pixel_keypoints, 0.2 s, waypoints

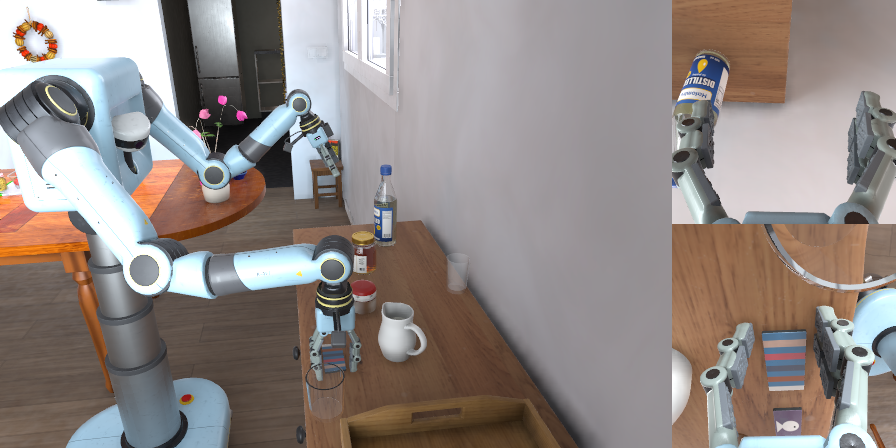R -1 271 921, 1 92 40, -99 6 -10, 52. L -2 -164 1484, 45 80 40, -11 -39 91, 104. Camera 630, -3 -92 -40

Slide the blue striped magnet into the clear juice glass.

R498636503518713503480718503 L480367500
